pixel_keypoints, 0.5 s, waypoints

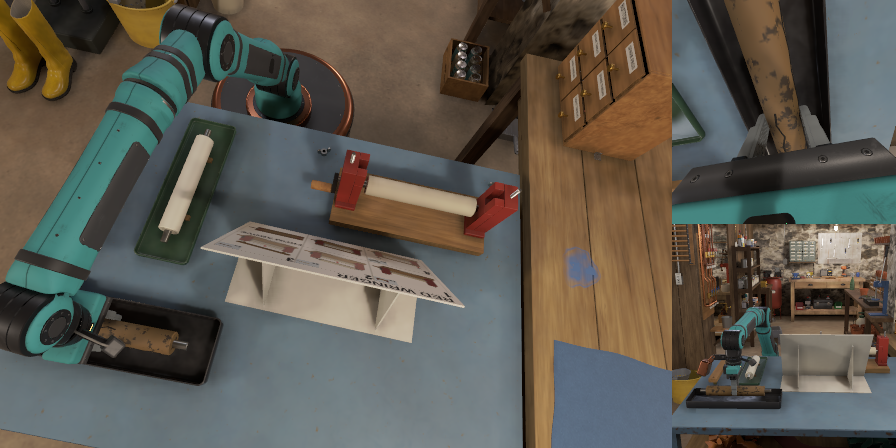R -437 205 678, -10 36 93, -17 91 -37, 43. Camera 805, 10 -36 -93

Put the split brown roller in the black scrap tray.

R245651542284639532274681538
